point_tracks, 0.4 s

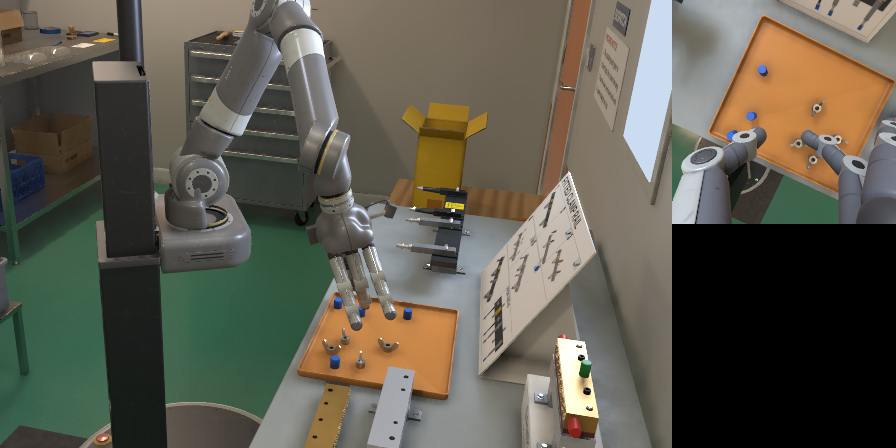R 43 122 1365, 23 88 42, 18 39 -90, 47, tips 0 -36 176, 30 123 159, 0 34 178, -30 122 159. Base. Camera 730, 5 -92 -38
0: (343.9, 232.5, 1.315)
1: (354.7, 280.6, 1.395)
2: (362.2, 297.4, 1.335)
3: (0.000, -0.036, 0.176)
4: (0.030, 0.123, 0.159)
5: (0.000, 0.034, 0.178)
6: (-0.030, 0.122, 0.159)
base: (0.000, 0.000, 0.000)

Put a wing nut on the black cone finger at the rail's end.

0: (327.8, 249.9, 1.285)
1: (341.0, 297.0, 1.367)
2: (349.8, 314.9, 1.307)
4: (0.030, 0.125, 0.157)
6: (-0.030, 0.125, 0.157)
